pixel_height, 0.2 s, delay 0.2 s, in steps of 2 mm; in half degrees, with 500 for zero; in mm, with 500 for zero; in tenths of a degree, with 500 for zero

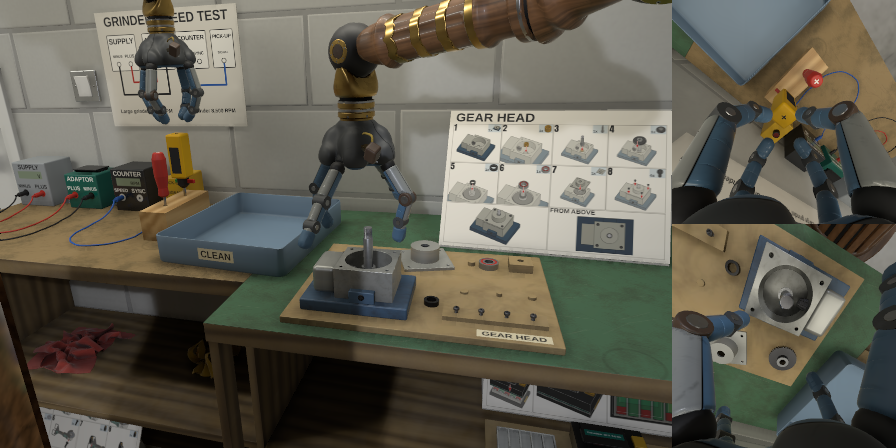R 30 278 785, 0 100 -1, -81 1 58, 122, tips 0 -76 179, 146 0 158, 0 66 179, -146 0 157. L -392 120 1171, 0 100 0, -27 0 -96, 52, tips 0 36 179, 36 0 179, 0 -35 178, -35 0 179. Base. Camera 1251, -1 33 94, 100 4 0

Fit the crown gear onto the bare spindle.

R355220483501515500467t500517500i500500500m500480499r500500500 L173114565500500500501i500500499m500500500r500500500 B500500500
